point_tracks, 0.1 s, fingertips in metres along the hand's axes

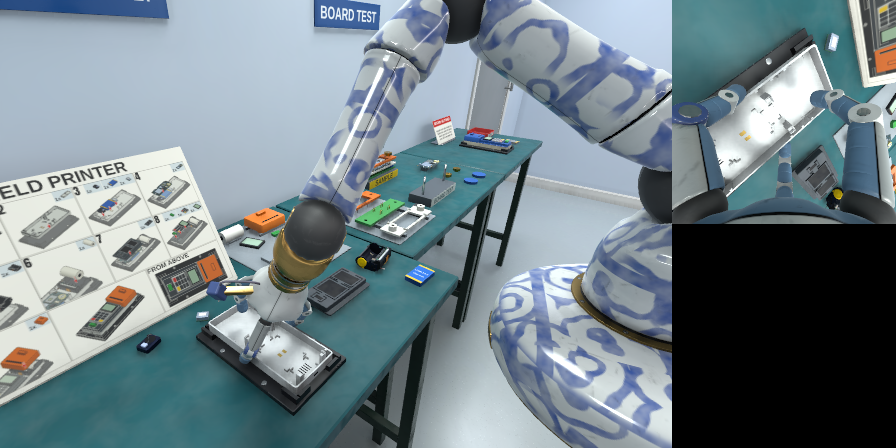R -127 168 603, -41 64 65, 20 -63 75, 86, tips 0 -55 147, 36 21 146, -48 29 147. Base. Camera 469, 2 -89 -45
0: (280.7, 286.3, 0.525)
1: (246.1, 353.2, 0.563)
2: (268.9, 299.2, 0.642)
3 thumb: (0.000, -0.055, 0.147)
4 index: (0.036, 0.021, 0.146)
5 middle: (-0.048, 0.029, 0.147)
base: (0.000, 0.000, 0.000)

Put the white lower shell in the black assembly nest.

0: (280.4, 286.6, 0.525)
1: (247.4, 349.8, 0.569)
2: (267.4, 302.4, 0.638)
3 thumb: (0.000, -0.049, 0.147)
4 index: (0.041, 0.024, 0.146)
5 middle: (-0.044, 0.021, 0.147)
